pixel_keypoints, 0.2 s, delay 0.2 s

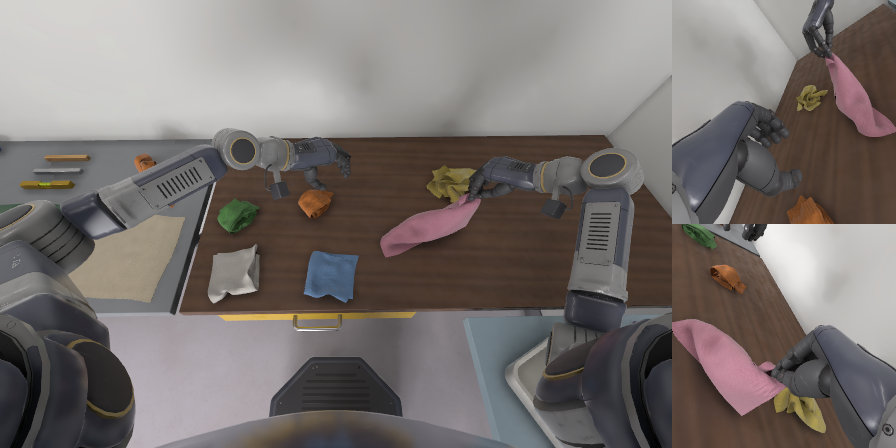R 333 -67 654, -15 40 90, -70 -68 19, 0, tips 14 50 123, 22 50 125, 3 52 127, -13 47 122, -27 49 109. L -6 -105 643, 32 37 87, -84 53 9, 45, tips 15 -17 124, 21 -77 125, 4 -77 125, -12 -77 122, -28 -79 109. Base. Head 0 57. Camera 1470, 0 -54 -84

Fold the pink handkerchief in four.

R675414515643463512636455512t506533479i497478489m502485492r500501500l500500500 L480386501487445501512419502t500500500i500500500m500499500r500500500l500500500 B500500500
